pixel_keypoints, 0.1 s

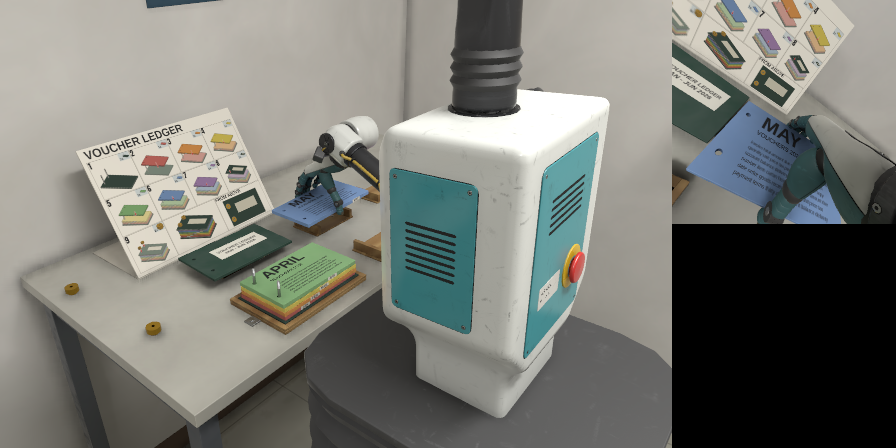R -42 -50 1355, -2 89 45, -73 -32 60, 96, tips 15 -23 117, 22 113 120, 4 113 122, -12 113 118, -28 104 103. Base. Camera 651, -2 -89 -45

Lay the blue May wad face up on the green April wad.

R477401465495485465459464466t498534508i499475507m500488502r500497501l500500500 B500500500
